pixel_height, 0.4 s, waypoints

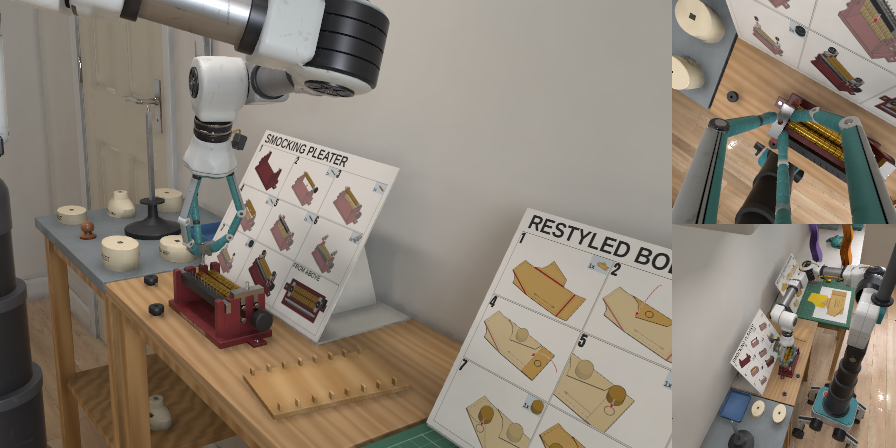R -216 392 1203, -13 97 21, 53 25 -81, 21, tips 0 -17 202, 16 6 199, -15 7 199. Camera 500, 1 28 96, 100 -3 0

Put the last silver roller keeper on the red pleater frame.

R203246105500500500486t500517495i492487496m506488496
